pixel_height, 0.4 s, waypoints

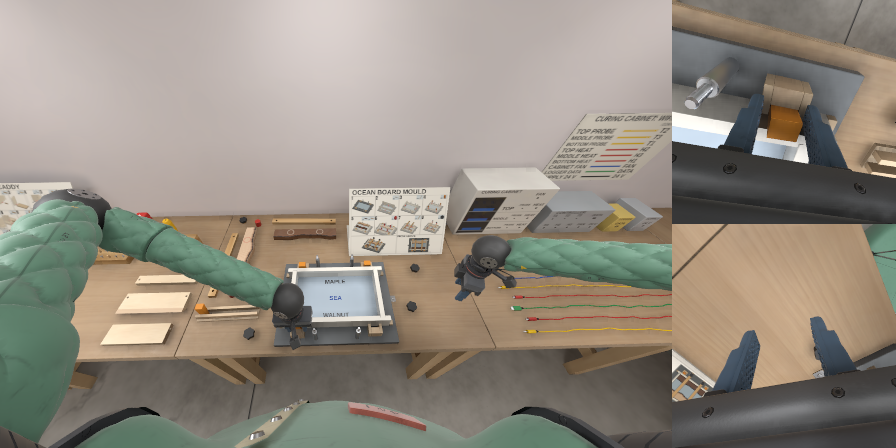R 410 690 359, 0 100 0, -36 0 -93, 51. L -129 769 264, -1 100 2, -100 -1 -2, 40. Base. Head 0 46. Camera 831, 0 72 69, 100 0 0

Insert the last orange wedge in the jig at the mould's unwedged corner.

R458289141500500500500 L293322103 B500500500 E500499
